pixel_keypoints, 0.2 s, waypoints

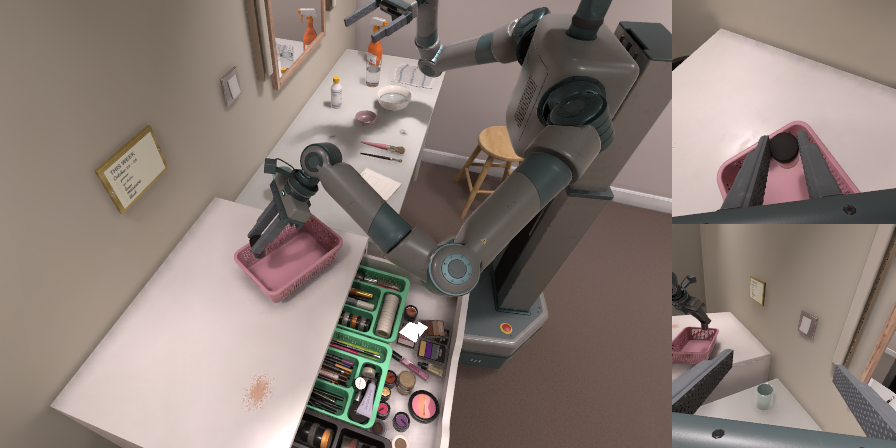R 77 -586 1168, -80 58 -15, -55 -62 55, 128. L -187 41 911, -61 66 43, -32 -71 63, 34. Camera 949, 0 -66 -75

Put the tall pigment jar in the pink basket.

R555179500539222500510196500 L450472511421513508424534513
